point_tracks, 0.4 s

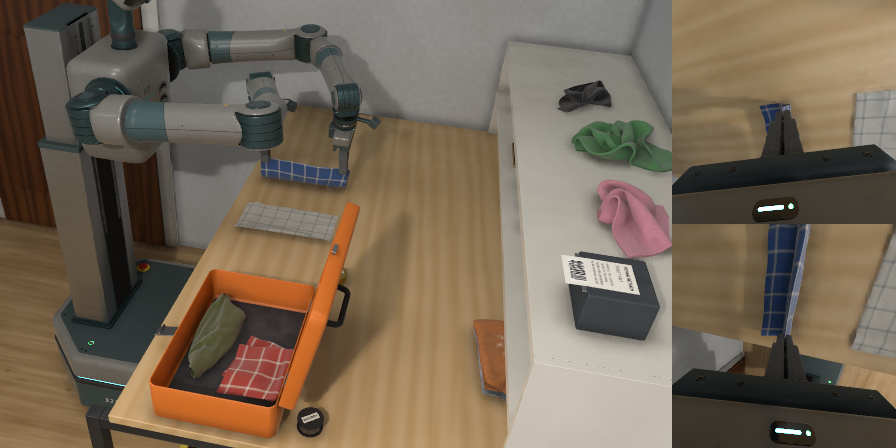R -212 -201 1995, -3 69 72, -20 71 -68, 3. L 22 -164 1967, -3 69 72, -19 71 -68, 3. Base. Camera 1068, 6 -82 -57
0: (262.7, 124.7, 1.908)
1: (265.9, 153.9, 2.003)
2: (263.8, 158.8, 1.987)
10: (343.8, 136.3, 1.880)
11: (341.7, 170.4, 1.959)
12: (343.1, 165.4, 1.975)
base: (0.000, 0.000, 0.000)

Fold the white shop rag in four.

0: (259.0, 137.3, 1.891)
1: (263.4, 163.5, 1.992)
2: (261.1, 169.6, 1.976)
10: (341.0, 149.5, 1.864)
11: (339.6, 181.8, 1.949)
12: (341.2, 175.6, 1.965)
